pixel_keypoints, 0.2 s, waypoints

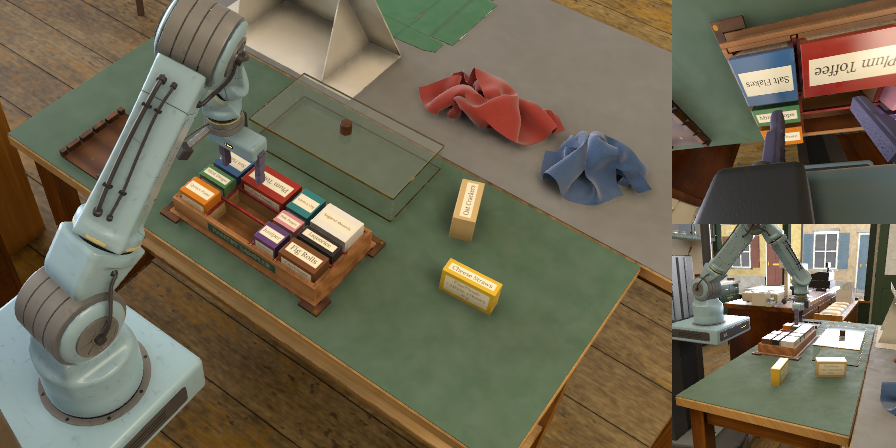R -195 -117 1555, -2 64 77, 82 45 -35, 67. Base. Camera 1219, 3 -64 -76

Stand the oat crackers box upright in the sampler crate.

R416338496402397495437422498 B500499500
